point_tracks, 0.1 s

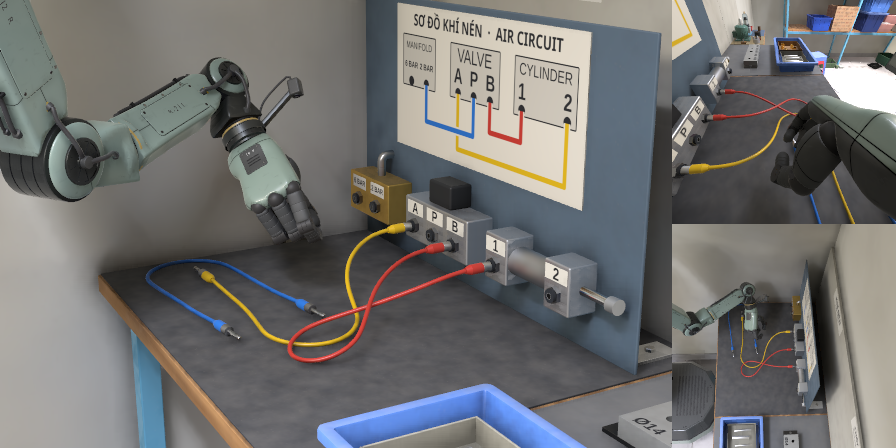R -27 15 1532, 52 78 36, 7 38 -92, 10, tips 22 36 129, 23 77 131, 8 53 88, -13 49 79. Base. Camera 556, -2 -96 -29
0: (270.8, 167.3, 1.489)
1: (315.4, 229.7, 1.546)
2: (316.6, 237.9, 1.518)
3: (0.022, 0.036, 0.129)
4: (0.023, 0.077, 0.131)
5: (0.008, 0.053, 0.088)
6: (-0.013, 0.049, 0.079)
base: (0.000, 0.000, 0.000)

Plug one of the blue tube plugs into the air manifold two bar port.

0: (243.3, 188.7, 1.484)
1: (293.0, 250.7, 1.534)
2: (291.0, 259.9, 1.505)
3: (0.022, 0.035, 0.129)
4: (0.023, 0.078, 0.130)
5: (0.007, 0.053, 0.089)
